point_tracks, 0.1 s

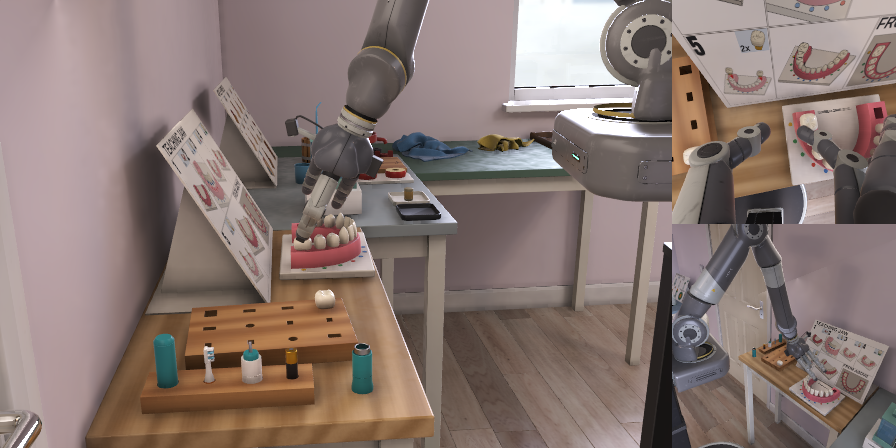R -46 -2 1162, -42 84 34, 13 -32 94, 35, tips 0 -31 176, 30 125 157, 0 28 178, -30 125 157. Base. Camera 435, -2 -96 -28
0: (337.8, 159.0, 1.121)
1: (305.1, 226.9, 1.136)
2: (310.5, 216.4, 1.188)
3: (0.000, -0.031, 0.176)
4: (0.030, 0.125, 0.157)
5: (0.000, 0.028, 0.178)
6: (-0.030, 0.125, 0.157)
base: (0.000, 0.000, 0.000)

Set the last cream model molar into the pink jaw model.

0: (338.2, 161.8, 1.100)
1: (304.2, 229.6, 1.123)
2: (313.5, 218.8, 1.173)
3: (0.000, -0.030, 0.176)
5: (0.000, 0.027, 0.178)
